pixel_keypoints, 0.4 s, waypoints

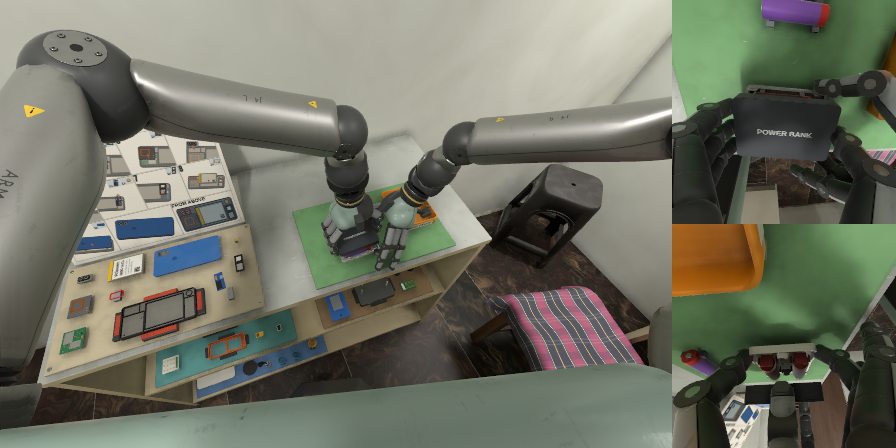R 93 35 705, -47 63 61, 32 77 -55, 61, tips 0 -41 145, 23 82 144, 0 37 146, -23 82 144. L 45 28 669, 12 55 83, 94 -34 9, 94, tips 0 57 146, 23 -55 147, 0 -55 147, -23 -55 147. Base. Camera 626, 0 -58 -81

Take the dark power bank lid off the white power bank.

R565472498530504493541535505t500535490i500500500m500452480r500500500 L493471455519507461480528462t500465497i500519500m500520500r500520500 B500499500
